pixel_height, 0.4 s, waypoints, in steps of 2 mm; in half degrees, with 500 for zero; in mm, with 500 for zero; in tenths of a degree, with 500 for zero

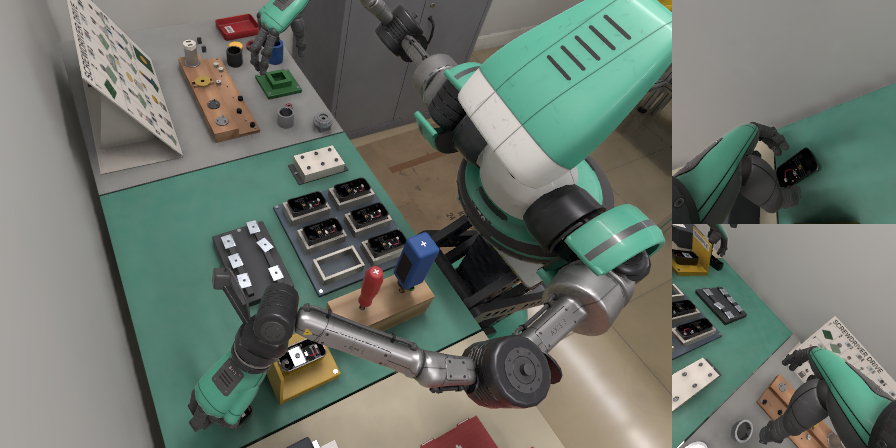R -52 583 860, 0 100 0, -75 -1 -66, 93, tips 16 -7 124, 24 101 125, 6 101 125, -10 40 66, -21 39 59. L -85 738 200, 7 100 7, 71 -10 69, 54, tips 15 -13 124, 24 -81 125, 6 -81 125, -10 -40 66, -21 -39 60. Base. Camera 1584, 9 80 59, 99 -11 0

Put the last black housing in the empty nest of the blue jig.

R280058501500500500501t500499500m500500500r500500500l500501499 L228400409500499500499t500500500i500500500m500500501r500500499l500500500 B500500500
